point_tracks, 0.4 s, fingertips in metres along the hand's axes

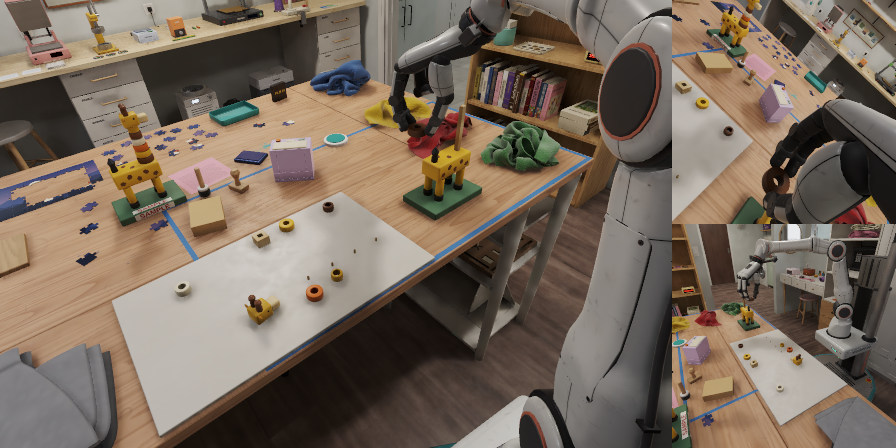R 167 -206 795, 4 76 64, -75 -40 52, 31, tips 21 38 177, 35 91 178, 8 90 178, -15 61 79, -31 60 72. Base. Camera 586, -7 -78 -63
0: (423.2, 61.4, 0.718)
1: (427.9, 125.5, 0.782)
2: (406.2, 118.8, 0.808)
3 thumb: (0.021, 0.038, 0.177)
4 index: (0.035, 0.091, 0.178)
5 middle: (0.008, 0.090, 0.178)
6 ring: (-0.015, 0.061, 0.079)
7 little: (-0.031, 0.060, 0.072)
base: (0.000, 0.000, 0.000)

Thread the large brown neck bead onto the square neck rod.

0: (459.4, 36.1, 0.742)
1: (457.8, 99.4, 0.810)
2: (443.3, 94.9, 0.831)
3 thumb: (0.023, 0.053, 0.173)
4 index: (0.033, 0.081, 0.176)
5 middle: (0.008, 0.084, 0.176)
6 ring: (-0.014, 0.060, 0.079)
7 little: (-0.030, 0.059, 0.073)
